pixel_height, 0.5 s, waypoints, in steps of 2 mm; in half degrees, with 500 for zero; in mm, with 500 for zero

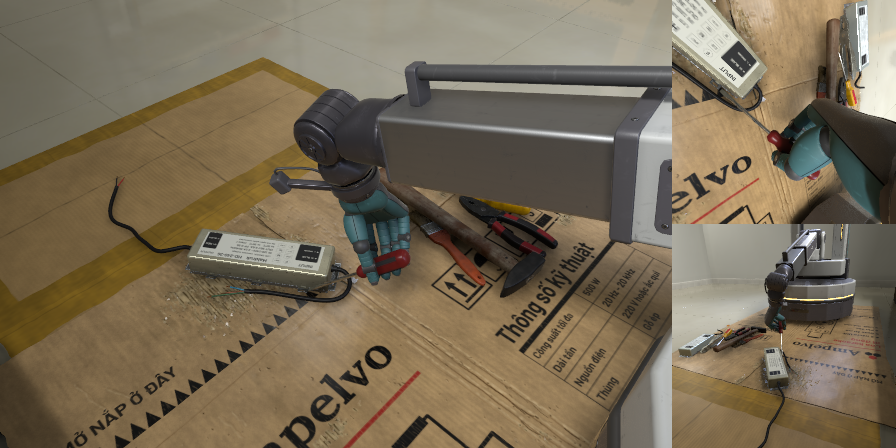R 55 559 499, 18 78 -60, 35 52 78, 8, tips 15 34 121, 20 60 122, 4 54 122, -12 54 118, -27 55 107. Camera 655, 0 68 73, 100 0 0

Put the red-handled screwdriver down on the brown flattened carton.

R375270047502502501493t504522491i500486496m501496498r500500500l500500500
